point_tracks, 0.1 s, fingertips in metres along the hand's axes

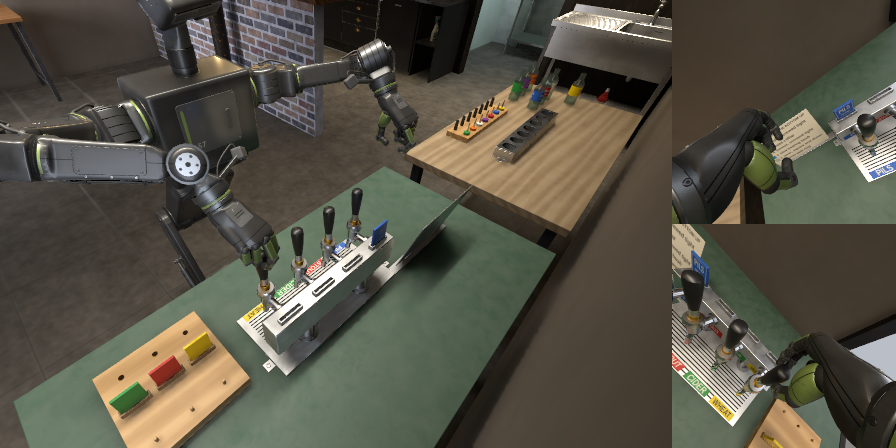R -156 67 678, -3 72 69, 88 35 -32, 25, tips 15 27 124, 24 68 126, 6 66 126, -10 40 66, -21 39 60. L 147 -192 868, -4 73 68, -74 -48 47, 17, tips 17 -24 106, 17 -70 108, 6 -43 74, -10 -40 66, -21 -40 59. Base. Camera 1590, 3 -73 -69
0: (249.2, 211.8, 0.595)
1: (248.9, 252.0, 0.685)
2: (267.0, 260.5, 0.671)
3 thumb: (0.015, 0.027, 0.124)
4 index: (0.024, 0.068, 0.126)
5 middle: (0.006, 0.066, 0.126)
6 ring: (-0.010, 0.040, 0.066)
7 little: (-0.021, 0.039, 0.060)
10: (399.9, 103.4, 0.786)
11: (386.0, 145.9, 0.877)
12: (397.8, 151.3, 0.859)
13 thumb: (0.017, -0.024, 0.106)
14 index: (0.017, -0.070, 0.108)
15 middle: (0.006, -0.043, 0.074)
16 ring: (-0.010, -0.040, 0.066)
17 little: (-0.021, -0.040, 0.059)
base: (0.000, 0.000, 0.000)

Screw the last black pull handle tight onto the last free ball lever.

0: (249.7, 212.3, 0.595)
1: (248.8, 254.6, 0.681)
2: (267.9, 258.4, 0.675)
3 thumb: (0.015, 0.030, 0.124)
4 index: (0.024, 0.067, 0.126)
5 middle: (0.006, 0.067, 0.125)
6 ring: (-0.010, 0.040, 0.065)
10: (399.9, 103.4, 0.786)
11: (386.0, 145.9, 0.877)
12: (397.9, 151.4, 0.859)
13 thumb: (0.017, -0.023, 0.106)
14 index: (0.017, -0.070, 0.107)
